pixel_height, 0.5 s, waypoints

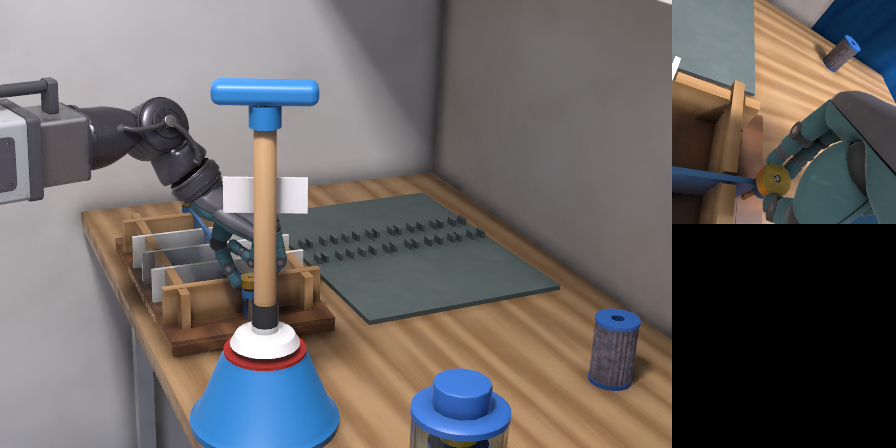R -94 594 1308, 2 100 2, 100 -2 -6, 17, tips 12 30 121, 24 62 123, 6 62 123, -8 29 64, -17 31 57. Base. Camera 683, 1 37 93, 100 -2 0

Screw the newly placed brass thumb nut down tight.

R250275089500501500508t499495500i500506500m500506500r500500499l500500501 B500500500
